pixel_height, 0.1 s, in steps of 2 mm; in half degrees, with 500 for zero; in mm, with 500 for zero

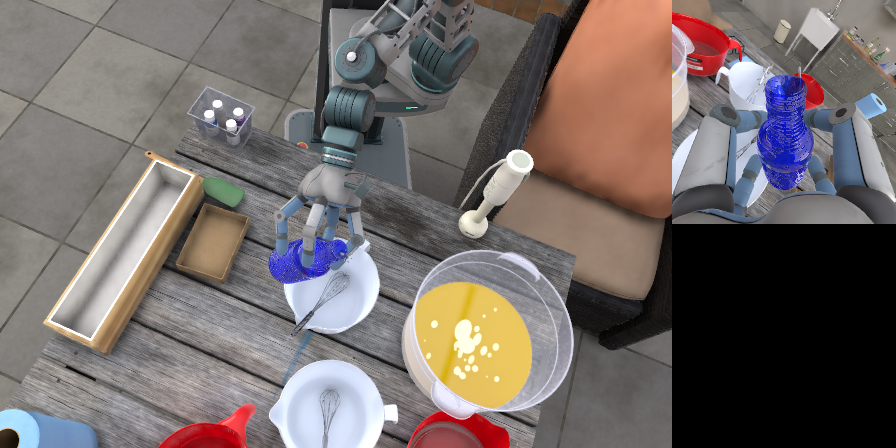R 33 882 346, -20 51 -84, -93 16 32, 78, tips 0 -37 157, 40 0 157, 0 59 157, -57 0 157. Camera 1909, 7 91 42, 100 -8 0

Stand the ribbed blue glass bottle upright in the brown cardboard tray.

R287243508493514491485t500521492i465489484m507471494r532489492
